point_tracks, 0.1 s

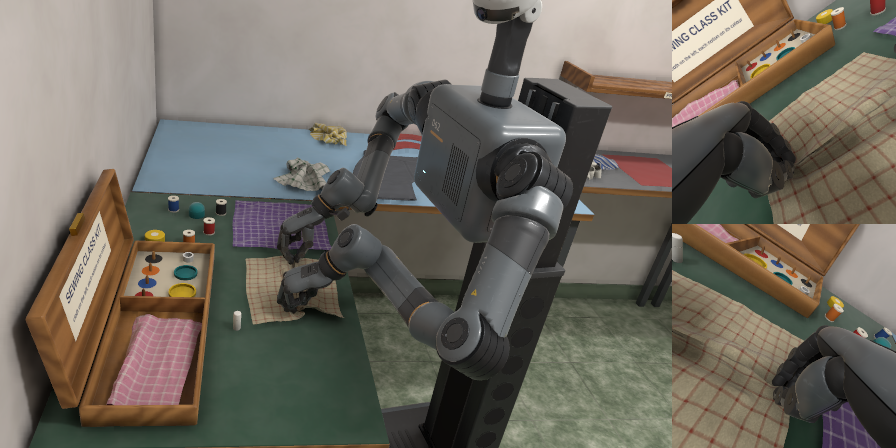R -104 85 1483, -11 93 36, -99 -7 -12, 0, tips 17 43 121, 24 56 124, 6 54 122, -14 43 57. L -86 180 1315, -13 79 60, 99 7 12, 0, tips 18 -45 120, 24 -54 123, 6 -55 123, -14 -43 56. Camera 1625, 12 -87 -48
0: (297.8, 212.4, 1.439)
1: (297.7, 257.1, 1.484)
2: (289.8, 256.6, 1.481)
3: (0.017, 0.043, 0.121)
4: (0.024, 0.056, 0.124)
5: (0.006, 0.054, 0.122)
6: (-0.014, 0.043, 0.057)
10: (301.6, 263.3, 1.244)
11: (301.1, 304.0, 1.317)
12: (292.1, 303.5, 1.314)
13: (0.018, -0.045, 0.120)
14: (0.024, -0.054, 0.123)
15: (0.006, -0.055, 0.123)
16: (-0.014, -0.043, 0.056)

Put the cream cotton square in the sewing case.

0: (297.8, 208.5, 1.433)
1: (297.8, 253.5, 1.478)
2: (289.8, 253.0, 1.476)
3: (0.019, 0.055, 0.116)
4: (0.023, 0.048, 0.121)
5: (0.006, 0.051, 0.121)
6: (-0.013, 0.042, 0.057)
10: (301.3, 259.2, 1.238)
11: (300.7, 300.3, 1.310)
12: (291.7, 299.8, 1.308)
13: (0.018, -0.045, 0.121)
14: (0.024, -0.054, 0.124)
15: (0.006, -0.054, 0.123)
16: (-0.013, -0.043, 0.056)
